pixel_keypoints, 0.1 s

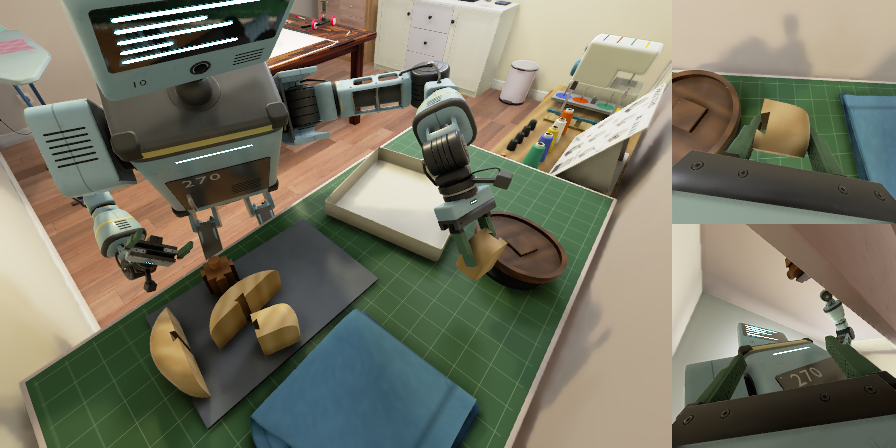R -434 44 779, 71 -38 -60, 70 25 66, 110. L 288 57 608, 39 91 13, -82 41 -39, 59. Base. Camera 1416, -1 -70 -71

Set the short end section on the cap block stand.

R314546500 L629459492643552500660524503
